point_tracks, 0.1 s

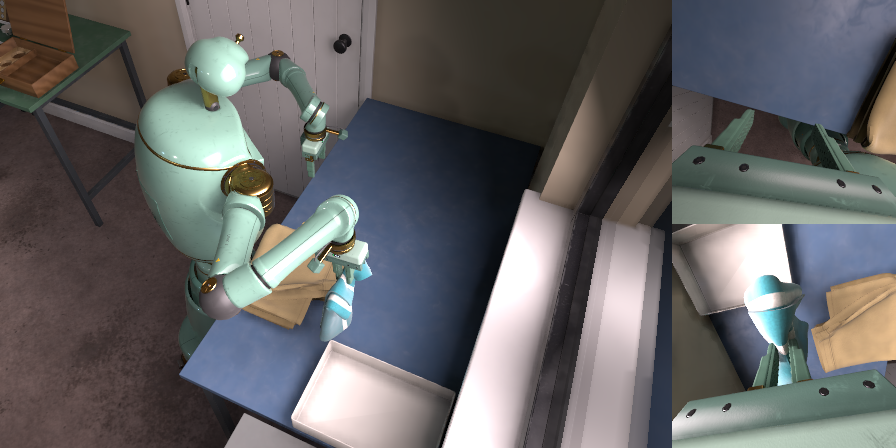R 20 122 1233, 9 66 74, -91 -25 33, 15. L -62 -192 1694, 0 64 77, -35 72 -60, 81. Base. Camera 1338, 0 -63 -77
0: (339.4, 242.5, 1.144)
1: (350.6, 277.5, 1.227)
2: (336.7, 273.2, 1.239)
10: (314.5, 134.3, 1.602)
11: (309.8, 173.6, 1.664)
12: (321.4, 153.0, 1.724)
base: (0.000, 0.000, 0.000)

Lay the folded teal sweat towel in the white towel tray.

0: (338.9, 242.5, 1.143)
1: (349.6, 277.3, 1.227)
2: (337.2, 273.5, 1.238)
10: (314.3, 134.3, 1.601)
11: (309.6, 173.6, 1.664)
12: (321.2, 153.0, 1.724)
base: (-0.001, -0.001, 0.000)
